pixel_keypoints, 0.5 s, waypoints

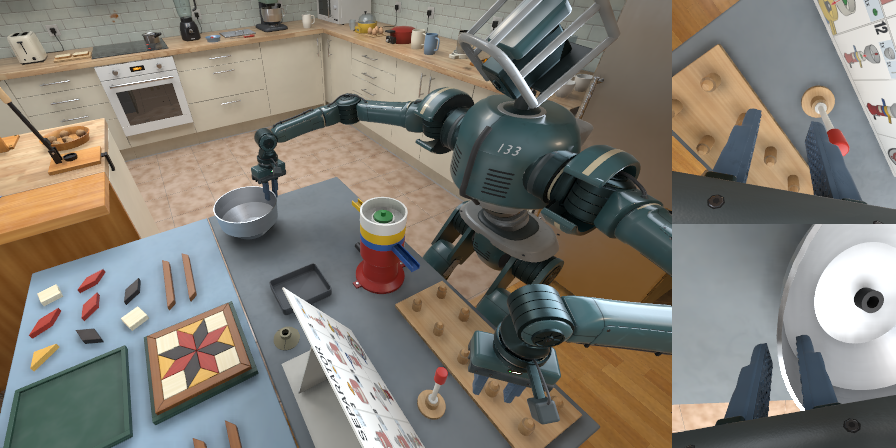R -232 -103 1204, -3 81 59, -73 39 -57, 21. L 260 275 556, 2 77 64, -96 -17 23, 38. Base. Camera 779, -4 -77 -64

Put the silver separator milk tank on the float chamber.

R432410500438455495432458505 L678687500637737500673752500 B500500500
